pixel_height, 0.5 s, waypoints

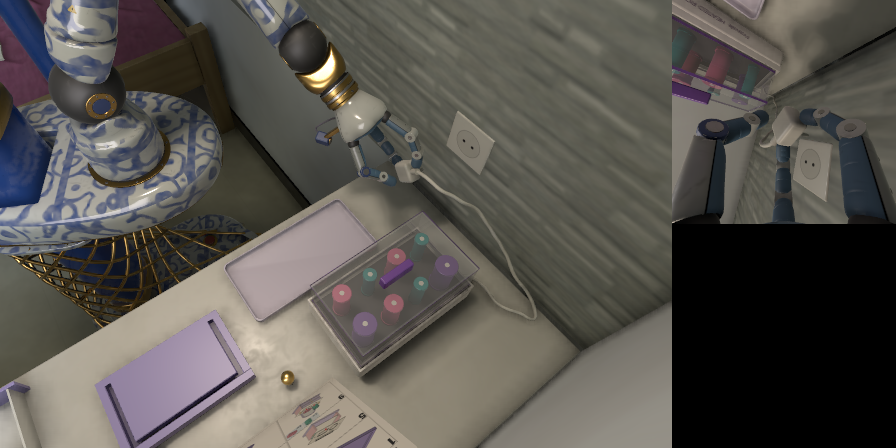R 108 589 472, 64 65 -41, 66 -19 73, 42, tips 0 -28 146, 26 14 147, -26 14 147. Base. Camera 749, 0 85 52, 100 0 0

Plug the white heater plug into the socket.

R416165176459500470485t500499500i491499497m509499497 B500500500
